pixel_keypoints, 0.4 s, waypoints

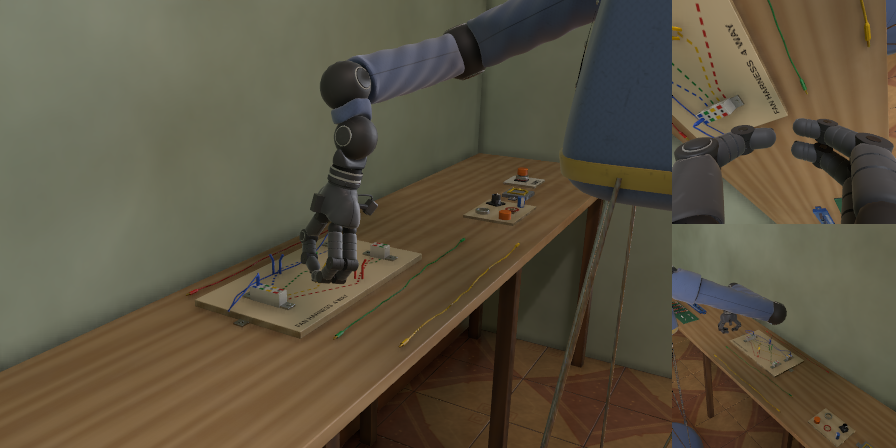R -33 95 1286, -26 93 24, 48 34 -81, 18, tips 0 -21 159, 15 19 160, -15 20 160. Base. Camera 604, 0 -95 -31

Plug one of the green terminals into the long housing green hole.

R496502478482593478504600488t500500500i500500500m500500500 B500500500
